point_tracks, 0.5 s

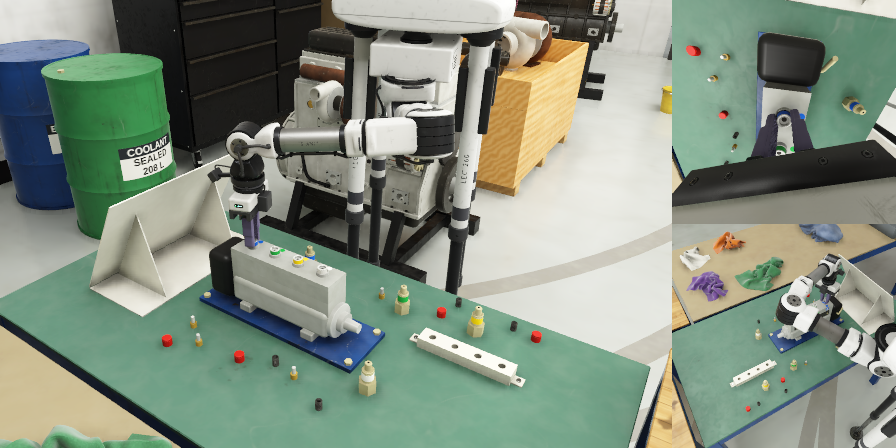R -183 31 1243, -1 87 49, 24 -47 85, 19. Base. Camera 809, 1 -87 -48
0: (247.7, 187.3, 1.184)
1: (247.8, 241.6, 1.226)
2: (254.3, 232.7, 1.260)
base: (0.000, 0.000, 0.000)

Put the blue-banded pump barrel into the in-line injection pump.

0: (247.8, 187.8, 1.185)
1: (246.5, 243.9, 1.220)
2: (255.7, 231.4, 1.267)
